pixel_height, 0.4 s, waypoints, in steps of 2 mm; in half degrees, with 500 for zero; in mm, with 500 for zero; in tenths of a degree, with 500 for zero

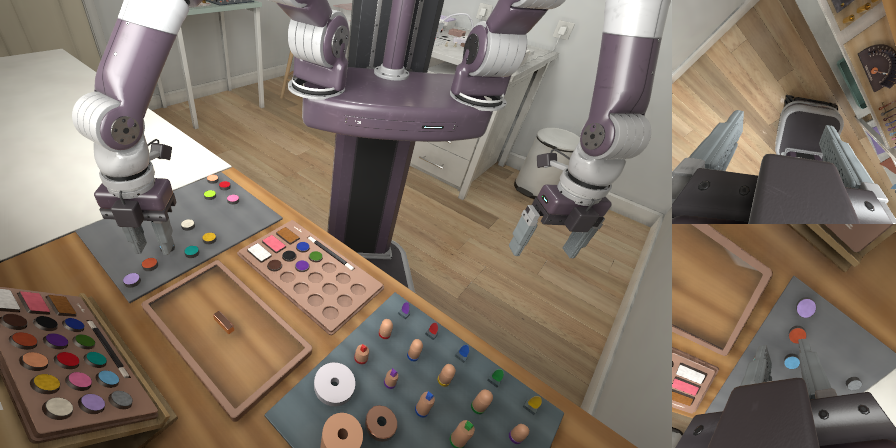R -276 459 454, 1 100 1, -100 1 -2, 35. L 415 440 481, 0 100 0, -100 0 -2, 94. Base. Camera 1265, 5 65 76, 100 -8 0

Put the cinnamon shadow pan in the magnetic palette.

R141247398500501500500 L543246413 B500500500
